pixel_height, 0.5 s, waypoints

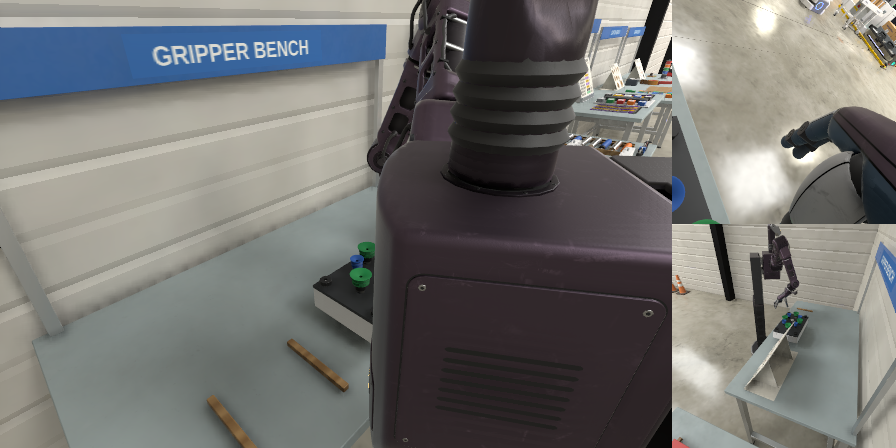R 189 389 680, 0 100 0, 98 0 -20, 81, tips 12 -10 104, 20 88 105, 6 88 106, -8 34 55, -18 33 50. Base. Camera 635, -1 47 88, 100 3 0

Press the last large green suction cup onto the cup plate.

R477218287500491500500t500499500i500501500m500501500r500500499l500500499 B500500500
